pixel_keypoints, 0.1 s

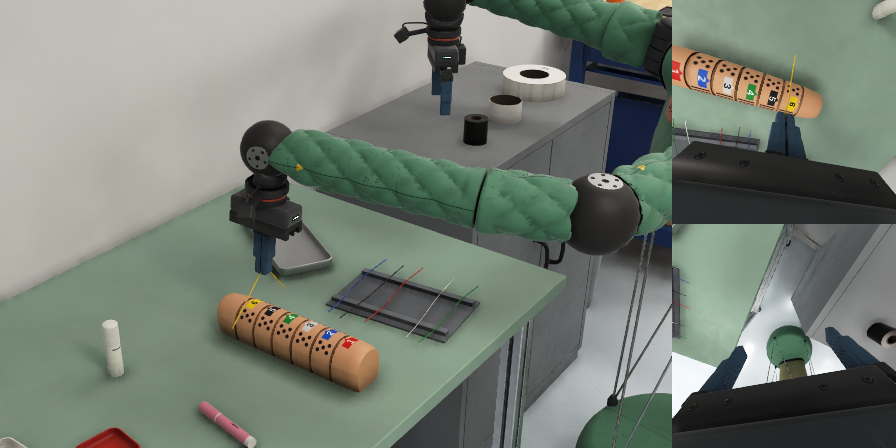R 217 -259 1966, 1 89 46, -5 -46 89, 110. L -119 68 1561, -7 89 46, -85 -29 43, 1. Camera 923, -1 -89 -46

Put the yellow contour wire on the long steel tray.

R605228500 L441426515426520513434524515
